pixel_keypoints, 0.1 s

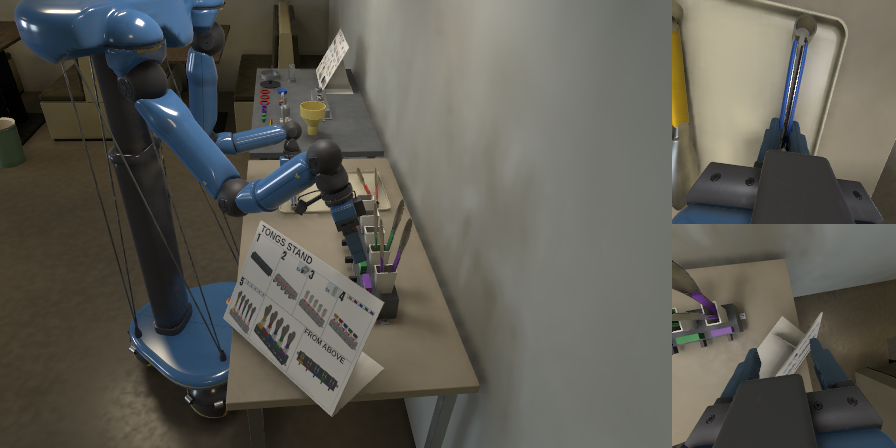R 47 57 1060, 32 88 36, 7 36 -93, 71. L -167 -141 1844, -1 92 39, -99 3 -11, 15. Base. Camera 992, 4 -81 -58

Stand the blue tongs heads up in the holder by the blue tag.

L457395495455441495461441495 B500500500
